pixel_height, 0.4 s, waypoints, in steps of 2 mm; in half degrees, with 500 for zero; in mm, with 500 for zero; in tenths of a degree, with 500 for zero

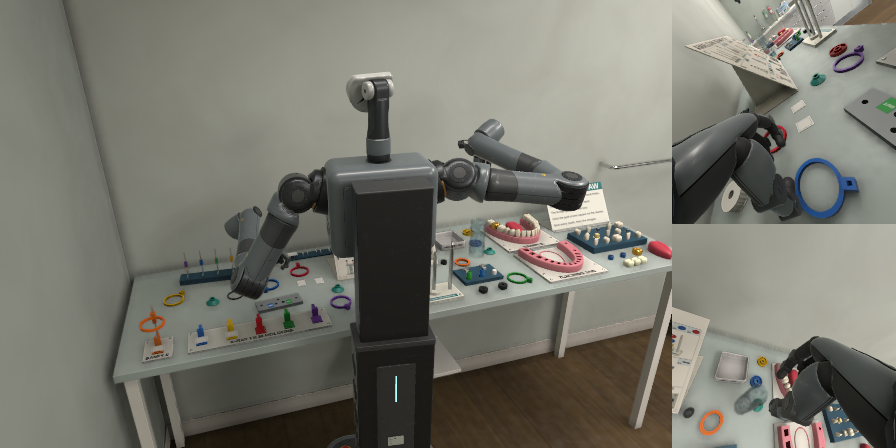R 484 572 1672, -1 100 0, 22 0 98, 17, tips 17 23 124, 26 69 125, 6 44 75, -13 40 67. L -264 857 1578, 2 100 0, -93 2 -37, 28, tips 17 -16 108, 27 -76 109, 6 -44 75, -13 -40 66. Base. Camera 1754, -2 40 92, 100 4 0

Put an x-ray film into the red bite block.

R477178591500500500499t500499500i500499500m500500500r500500500 L290250447500499499499t500500500i500500500m500500500r500500500 B500500500
